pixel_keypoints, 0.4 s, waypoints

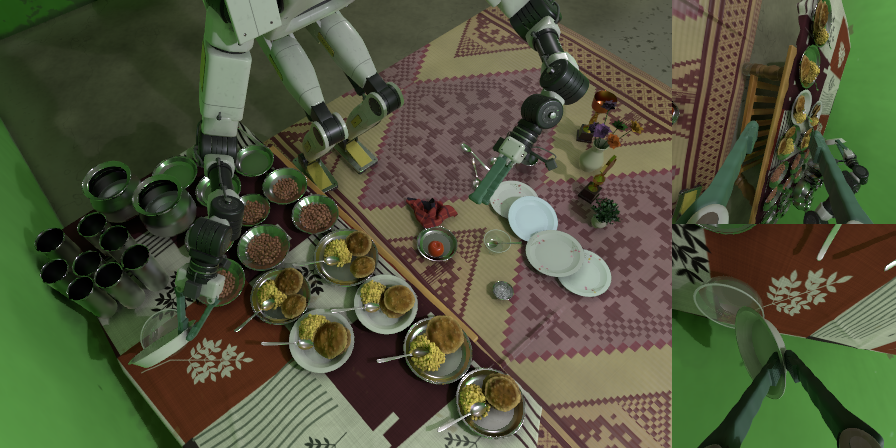R -347 254 1117, -29 91 30, 94 33 -9, 2. L 373 -69 1225, -50 82 30, -49 2 -87, 80. Camera 1620, -6 -52 -85

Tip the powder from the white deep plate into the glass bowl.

R361590502347657499353660498 L671399500
